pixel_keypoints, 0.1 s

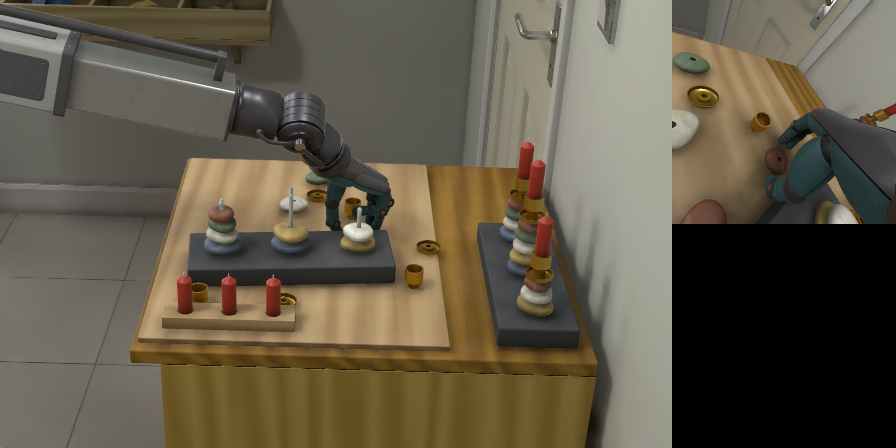R 32 1 1750, -3 88 48, 85 -23 48, 49, tips 15 15 122, 24 79 123, 7 80 123, -8 31 79, -18 32 71. Base. Camera 1667, 3 -88 -48

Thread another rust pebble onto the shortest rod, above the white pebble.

R522401502502513502536498501t500501500i500500500m500499500r500500500l500500501 B500500500
